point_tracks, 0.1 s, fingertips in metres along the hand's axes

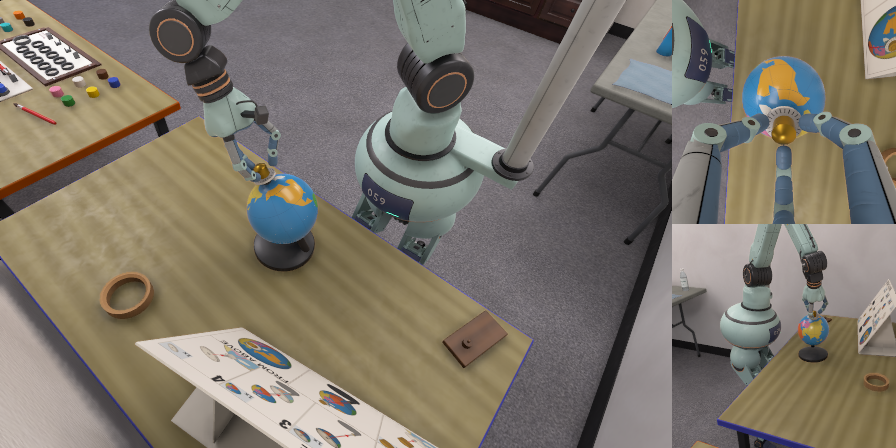R -147 -110 716, 31 69 65, -87 48 -9, 37, tips 0 -26 147, 23 13 146, -23 13 147. Base. Camera 741, 6 -62 -78
0: (225.8, 108.8, 0.638)
1: (270.7, 158.2, 0.719)
2: (244.2, 172.1, 0.714)
3 thumb: (0.000, -0.026, 0.147)
4 index: (0.023, 0.013, 0.146)
5 middle: (-0.023, 0.013, 0.147)
base: (0.000, 0.000, 0.000)

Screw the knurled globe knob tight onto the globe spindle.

0: (225.7, 109.0, 0.638)
1: (267.7, 156.4, 0.728)
2: (246.9, 174.4, 0.704)
3 thumb: (0.000, -0.027, 0.147)
4 index: (0.023, 0.014, 0.147)
5 middle: (-0.023, 0.014, 0.147)
